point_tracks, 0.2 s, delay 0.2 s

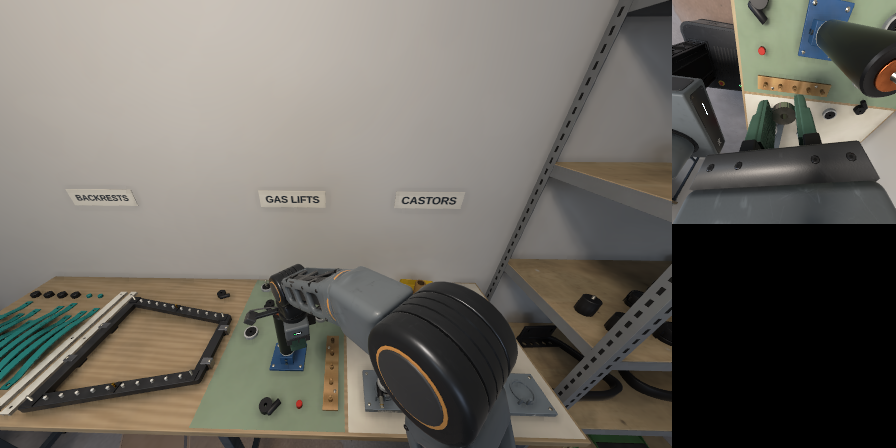R -99 294 576, -1 87 49, -30 -47 83, 27. Base. Camera 766, 0 -87 -49
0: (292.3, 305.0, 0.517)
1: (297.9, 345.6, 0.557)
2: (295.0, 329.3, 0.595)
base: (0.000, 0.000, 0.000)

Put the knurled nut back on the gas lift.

0: (277.8, 267.2, 0.522)
1: (286.1, 304.6, 0.576)
2: (280.8, 300.9, 0.587)
